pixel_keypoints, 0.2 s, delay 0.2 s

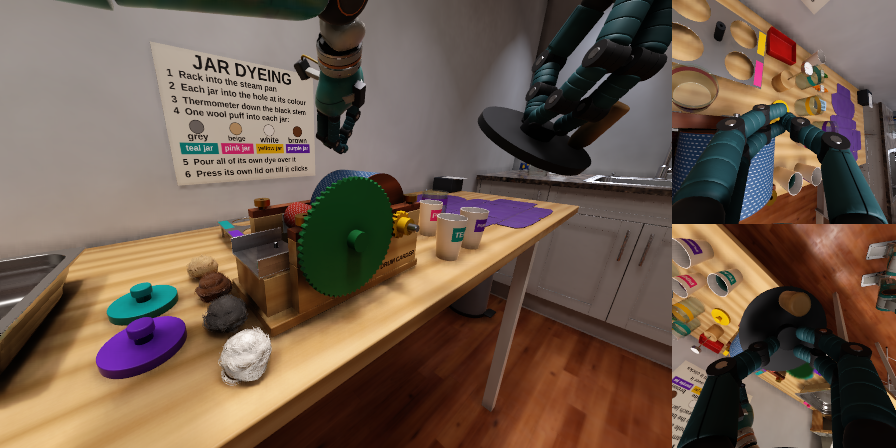R 205 -112 235, -24 79 56, -16 54 -83, 16, tips 0 -13 145, 12 21 146, -12 18 146. L 10 -160 466, 3 40 91, 62 -72 30, 0, tips 0 4 145, 12 -5 146, -12 -4 147. Base. Head 0 17. Camera 1083, 0 -96 -30

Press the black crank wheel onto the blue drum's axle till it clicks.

R839186508677382541686398614t500517493i500478490m500486494 L502288501506374496497378502t500499499i500500500m500503499 B500500500
